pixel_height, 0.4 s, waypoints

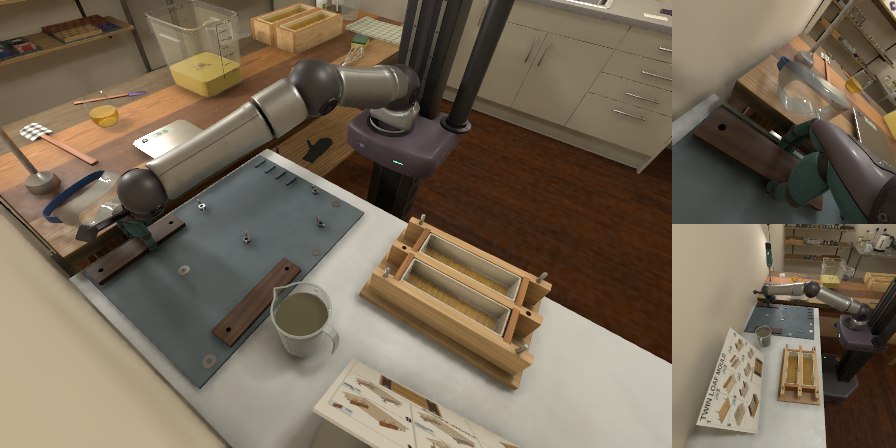R -406 602 452, 0 100 0, -81 0 59, 45, tips 15 15 124, 24 75 125, 7 75 125, -10 40 64, -21 39 57. Base. Camera 625, 4 76 65, 100 -5 0

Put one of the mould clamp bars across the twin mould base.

R140234039501499500486t501518497i499490499m500491498r500500495l500501496 B499500500
